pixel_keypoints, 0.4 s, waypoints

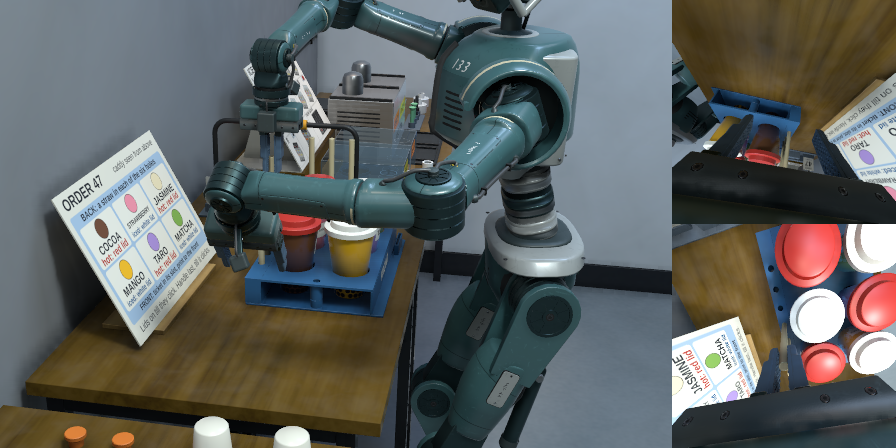R -121 -111 1728, -2 93 38, 98 8 -16, 11. L -134 60 1496, 10 55 83, -98 -8 17, 83. Base. Camera 769, 1 -93 -38

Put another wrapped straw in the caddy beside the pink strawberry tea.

R435320500429412500443413501 B500500500
